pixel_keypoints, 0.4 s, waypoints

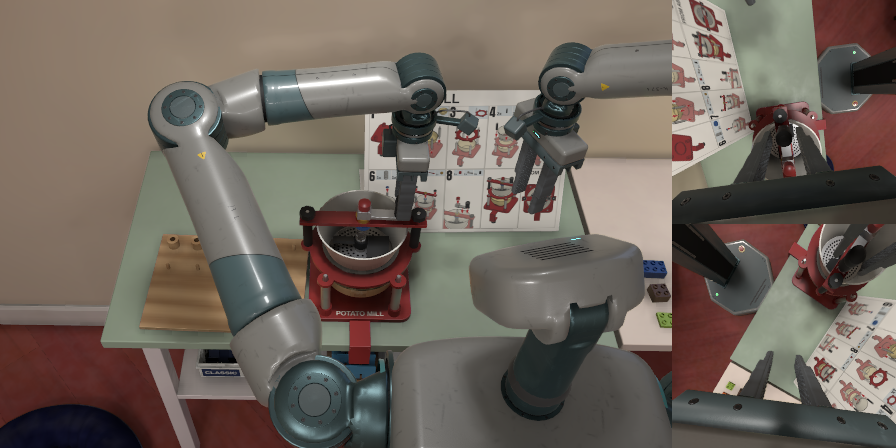R 330 -48 1179, -1 65 76, -40 -70 59, 40. L 118 -38 1204, -1 65 76, -1 76 -65, 44. Base. Camera 1131, 1 -65 -76

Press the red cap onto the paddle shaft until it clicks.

R706381500 L572395502566489503565449502 B500500500
